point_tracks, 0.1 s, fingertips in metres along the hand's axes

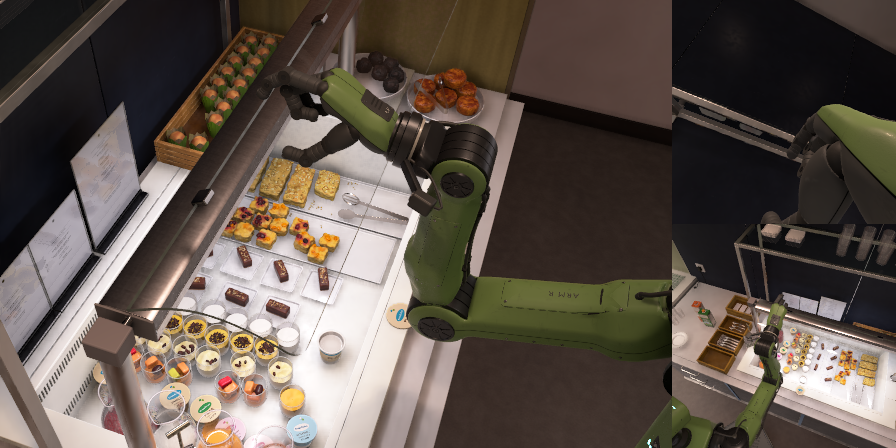R -70 -116 863, -91 16 39, -34 -82 -46, 41, tips 15 8 117, 15 85 118, 6 43 75, -10 40 66. Camera 1283, 5 -68 -73
0: (370.1, 99.0, 0.816)
1: (283.9, 145.1, 0.877)
2: (264.0, 98.8, 0.849)
3 thumb: (0.015, 0.008, 0.117)
4 index: (0.015, 0.085, 0.118)
5 middle: (0.006, 0.043, 0.075)
6 ring: (-0.010, 0.040, 0.066)

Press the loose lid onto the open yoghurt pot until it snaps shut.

0: (390.7, 110.0, 0.854)
1: (298.7, 140.3, 0.907)
2: (287.6, 93.9, 0.877)
3 thumb: (0.015, 0.009, 0.117)
4 index: (0.014, 0.085, 0.118)
